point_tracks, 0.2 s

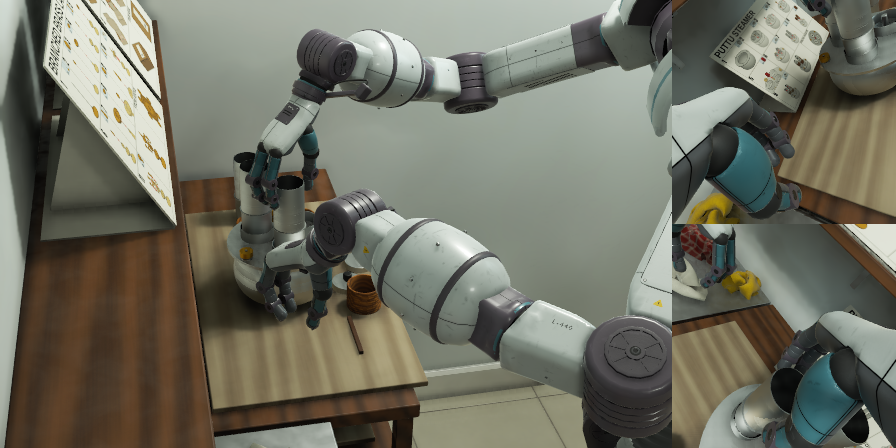R -87 -63 1852, 1 85 52, -75 35 -56, 66, tips 21 15 153, 34 101 154, 9 102 154. L -60 141 1631, 0 85 52, 81 31 -50, 33, tips 22 -31 153, 34 -84 155, 9 -84 154. Base. Camera 1174, 1 -85 -52
0: (285.2, 129.3, 1.790)
1: (305.7, 180.9, 1.876)
2: (269.1, 196.5, 1.828)
3: (0.021, 0.015, 0.153)
4: (0.034, 0.101, 0.154)
5: (0.009, 0.102, 0.154)
10: (296.4, 248.2, 1.568)
11: (310.7, 316.7, 1.617)
12: (284.7, 305.2, 1.644)
13: (0.022, -0.031, 0.153)
14: (0.034, -0.084, 0.155)
15: (0.009, -0.084, 0.154)
base: (0.000, 0.000, 0.000)

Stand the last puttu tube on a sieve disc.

0: (283.9, 108.8, 1.773)
1: (304.7, 161.7, 1.860)
2: (267.6, 177.1, 1.811)
4: (0.033, 0.101, 0.154)
10: (296.2, 248.1, 1.568)
11: (310.6, 316.7, 1.617)
12: (284.8, 305.3, 1.644)
14: (0.034, -0.085, 0.155)
15: (0.009, -0.084, 0.155)
